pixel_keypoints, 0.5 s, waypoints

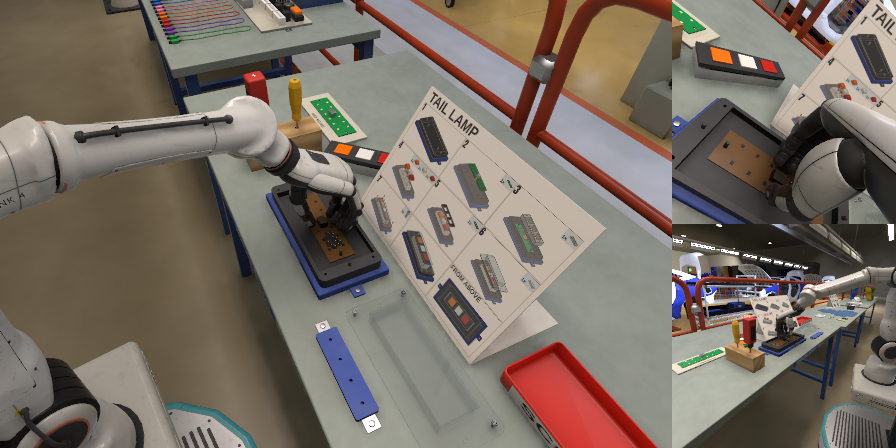R -29 -17 900, -1 71 71, 90 -30 31, 26, tips 22 43 177, 29 89 178, 5 89 178, -17 91 173, -39 93 155. Base. Camera 1533, 0 -70 -72

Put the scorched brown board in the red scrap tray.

R484418500481488504489485496t500508500i500490500m500490500r500488500l500490500 B500500500
